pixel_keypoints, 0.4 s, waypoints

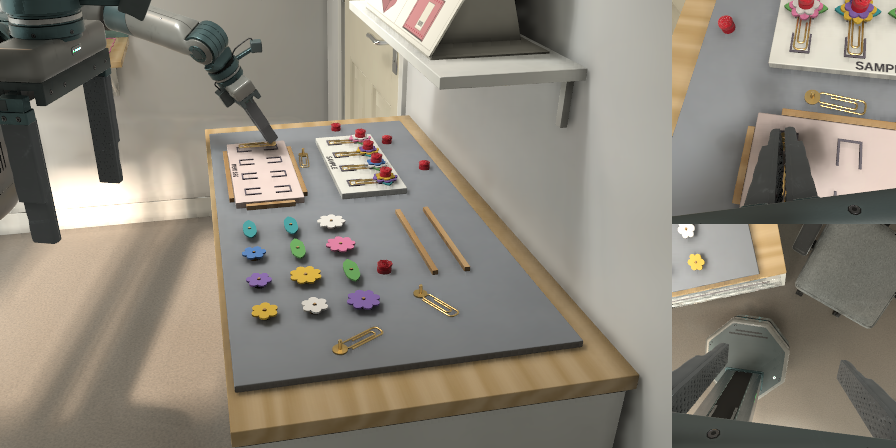R -260 -26 714, 0 89 46, -15 46 -88, 128. L -151 -202 1604, 45 66 60, 46 41 -79, 5. Base. Camera 616, -1 -89 -46

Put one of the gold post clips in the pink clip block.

R224288500277418500208511500 L406310501434372503431368499 B500500500
